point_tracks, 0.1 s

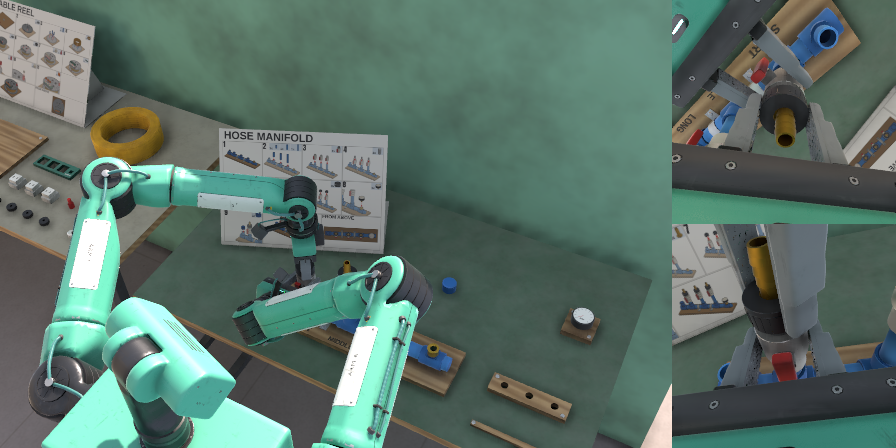R -68 125 1719, 47 -37 80, 88 31 -37, 41. L -68 93 1689, 3 69 72, -12 -71 69, 41. Base. Camera 1443, -5 -70 -71
0: (276.4, 302.6, 1.623)
1: (293.1, 274.0, 1.731)
2: (316.7, 283.2, 1.708)
10: (300.9, 227.6, 1.602)
11: (302.8, 254.8, 1.710)
12: (305.4, 275.6, 1.668)
base: (0.000, 0.000, 0.000)

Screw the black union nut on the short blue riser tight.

0: (277.0, 302.9, 1.623)
1: (295.4, 275.0, 1.729)
2: (315.3, 282.8, 1.710)
10: (300.4, 227.3, 1.603)
11: (308.7, 256.4, 1.706)
12: (299.4, 274.3, 1.670)
